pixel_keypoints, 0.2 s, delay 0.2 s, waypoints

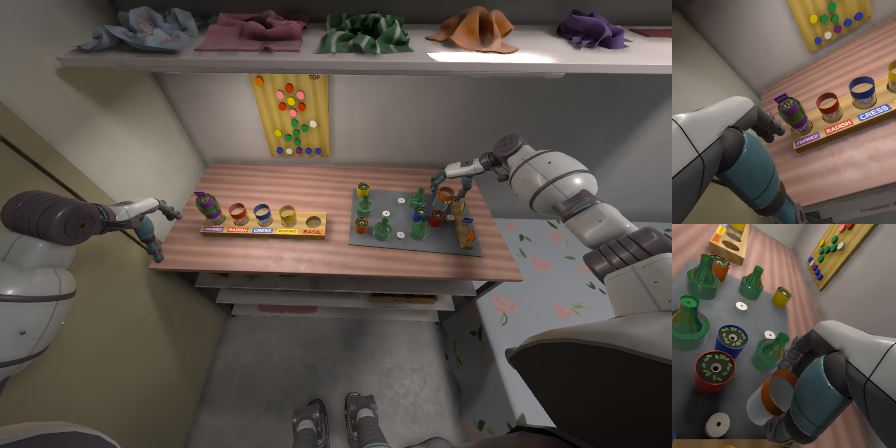R 454 -128 917, 0 60 80, -89 -36 27, 70, tips 21 13 154, 34 102 155, 9 103 155. L -484 30 637, 0 61 80, 15 79 -60, 119, tips 21 14 152, 34 -130 154, 9 -130 154. Base. Head -8 53. Camera 746, 0 -61 -80

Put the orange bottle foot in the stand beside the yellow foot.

R622417500618456502600448498t500506500i500492500m500491500 L300473500t500500500i499500500m500500500 B500500500 E504500
